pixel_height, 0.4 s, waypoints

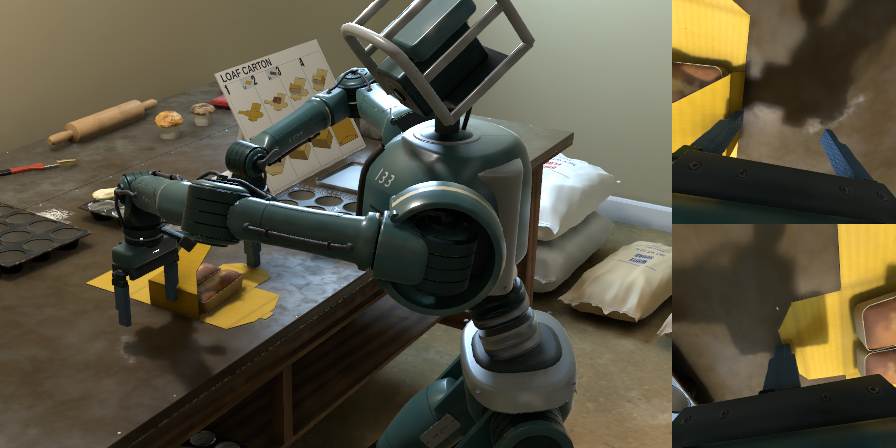R -157 836 1861, 3 100 6, -55 7 -83, 0. L -316 808 1612, -1 100 0, -55 -1 -84, 104. Base. Camera 851, 0 38 93, 100 0 0

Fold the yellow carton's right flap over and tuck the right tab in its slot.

R253258016499500501500 L150311028500500500501 B500500500
